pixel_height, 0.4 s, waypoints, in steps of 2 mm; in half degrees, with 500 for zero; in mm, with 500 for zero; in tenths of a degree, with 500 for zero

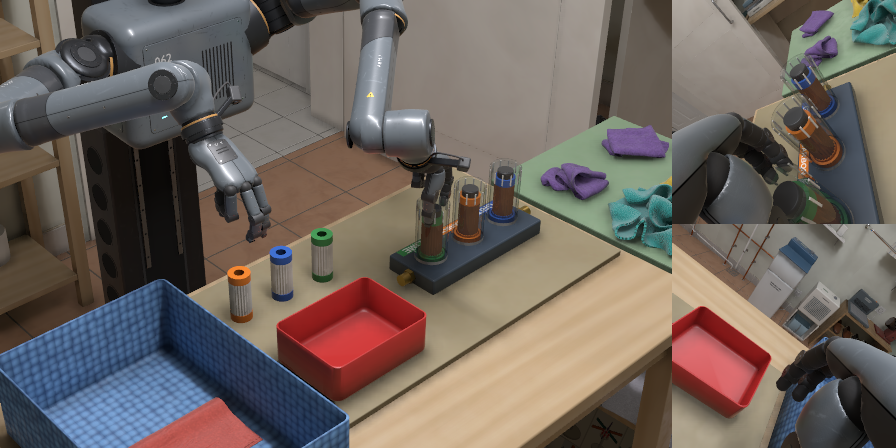R -152 919 1448, 0 100 -1, 65 0 -76, 66, tips 17 5 124, 27 87 125, 6 88 124, -13 40 67. L 160 1013 1631, 0 100 0, -34 0 -94, 52, tips 19 -12 124, 27 -80 124, 6 -80 125, -14 -43 56. Base. Camera 1990, 0 54 84, 100 1 0

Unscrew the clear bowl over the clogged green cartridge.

R239218535501500500501t500500500i500499500m500500500r500500500 L432203491500501500510t499506499i500493500m500494500r500501502 B500500499
